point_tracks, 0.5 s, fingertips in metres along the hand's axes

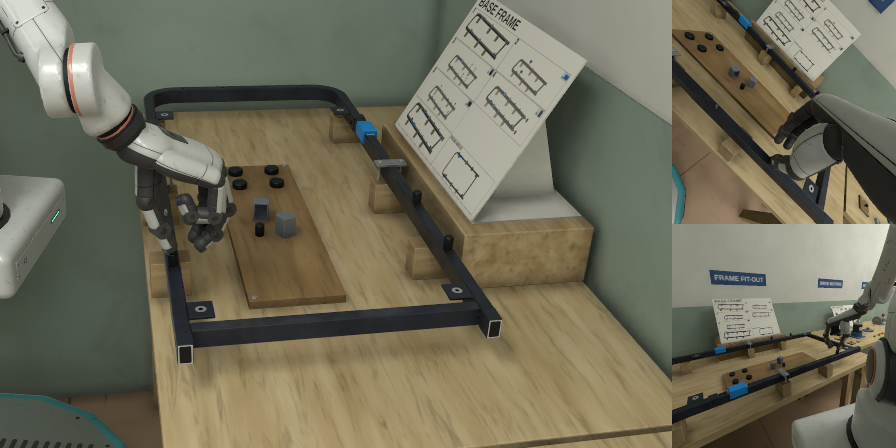R -213 19 1328, -2 89 46, 88 -20 42, 20, tips 21 45 177, 33 86 178, 8 86 178, -14 57 94, -30 56 85. Base. Camera 764, 6 -89 -45
0: (178.6, 158.0, 1.273)
1: (169.9, 239.1, 1.320)
2: (196.8, 233.3, 1.337)
3 thumb: (0.021, 0.045, 0.177)
4 index: (0.033, 0.086, 0.178)
5 middle: (0.008, 0.086, 0.178)
6 ring: (-0.014, 0.057, 0.094)
7 little: (-0.030, 0.056, 0.085)
base: (0.000, 0.000, 0.000)

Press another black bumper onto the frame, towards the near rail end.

0: (177.7, 171.3, 1.282)
1: (170.5, 251.1, 1.331)
2: (195.0, 245.5, 1.346)
3 thumb: (0.021, 0.049, 0.176)
5 middle: (0.008, 0.087, 0.178)
6 ring: (-0.014, 0.057, 0.093)
